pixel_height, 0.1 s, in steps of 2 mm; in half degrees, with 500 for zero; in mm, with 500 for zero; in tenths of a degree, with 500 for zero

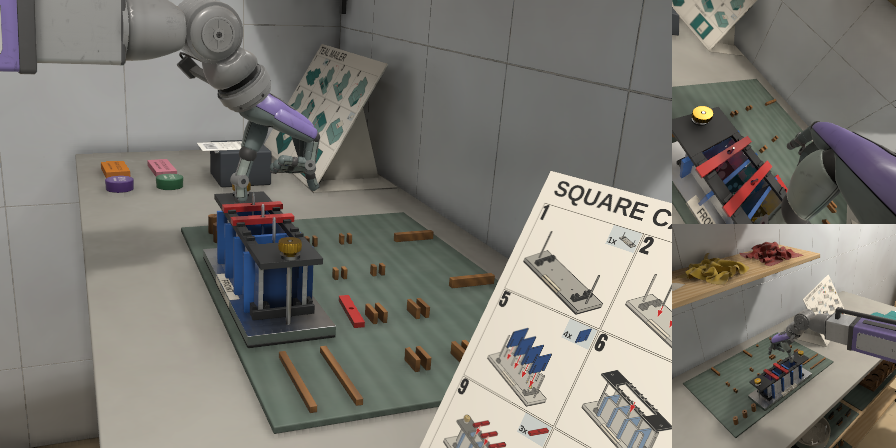R -63 265 936, -2 100 0, 83 2 56, 61, tips 15 -8 122, 15 101 119, 7 36 86, -9 31 78, -18 32 70. Base. Camera 1229, 1 32 95, 100 -4 0

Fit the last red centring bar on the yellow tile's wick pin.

R289187483500481500499t500500500i500500499m500500499r500500500l500500500 B500500500
